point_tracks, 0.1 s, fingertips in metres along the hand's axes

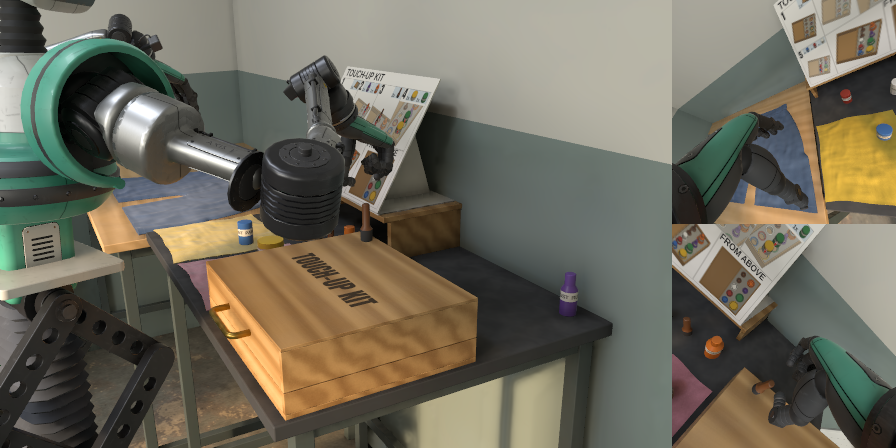R 52 -68 1162, 4 95 32, 82 -21 53, 26, tips 16 18 107, 16 75 108, 6 43 74, -10 40 66, -22 39 59. L -376 -253 1532, 4 95 31, -67 25 -70, 96, tips 15 12 123, 21 -106 124, 4 -106 125, -13 -107 122, -28 -104 102. Base. Camera 509, -3 -95 -31
0: (362.6, 116.7, 1.124)
1: (353.7, 186.8, 1.150)
2: (374.6, 182.1, 1.175)
3 thumb: (0.016, 0.018, 0.107)
4 index: (0.016, 0.075, 0.108)
5 middle: (0.006, 0.043, 0.074)
6 ring: (-0.010, 0.040, 0.066)
7 little: (-0.022, 0.039, 0.059)
10: (168.2, 61.7, 1.494)
11: (152.6, 118.0, 1.492)
12: (194.5, 111.1, 1.572)
13 thumb: (0.015, 0.012, 0.123)
14 index: (0.021, -0.106, 0.124)
15 middle: (0.004, -0.106, 0.125)
16 ring: (-0.013, -0.107, 0.122)
17 little: (-0.028, -0.104, 0.102)
base: (0.000, 0.000, 0.000)

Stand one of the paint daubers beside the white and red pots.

0: (362.5, 116.8, 1.125)
1: (353.6, 186.9, 1.150)
2: (374.5, 182.2, 1.175)
5 middle: (0.006, 0.044, 0.074)
7 little: (-0.021, 0.039, 0.059)
10: (168.2, 61.8, 1.495)
11: (152.6, 118.0, 1.492)
12: (194.4, 111.1, 1.572)
